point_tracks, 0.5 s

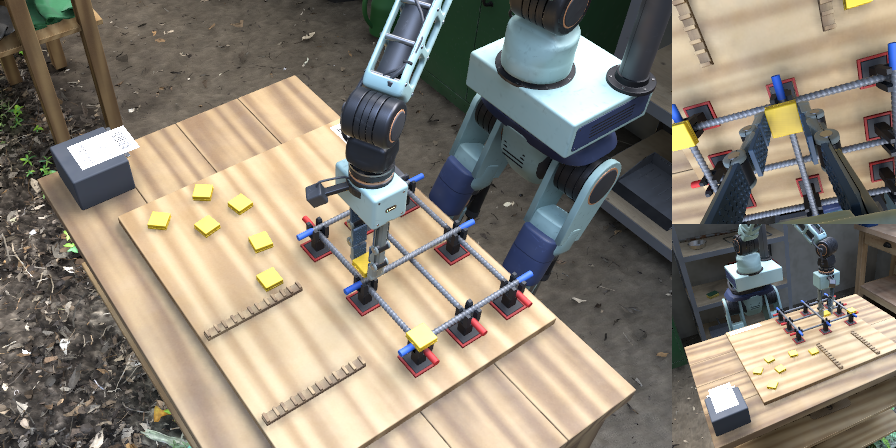R 48 53 1193, 0 68 74, -56 -61 56, 33. Base. Camera 1893, 0 -68 -73
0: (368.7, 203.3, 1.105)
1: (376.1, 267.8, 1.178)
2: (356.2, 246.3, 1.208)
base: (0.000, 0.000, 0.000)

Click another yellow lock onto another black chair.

0: (367.7, 215.2, 1.123)
1: (373.3, 276.0, 1.199)
2: (357.1, 258.4, 1.224)
